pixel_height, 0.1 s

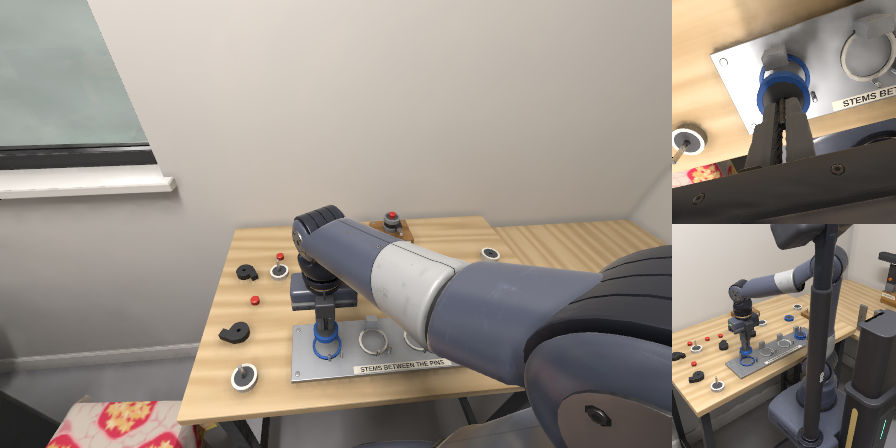R -20 480 304, 0 100 0, 100 0 8, 7. Base. Camera 584, 0 62 79, 100 0 0

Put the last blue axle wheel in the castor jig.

R325323097500500500493
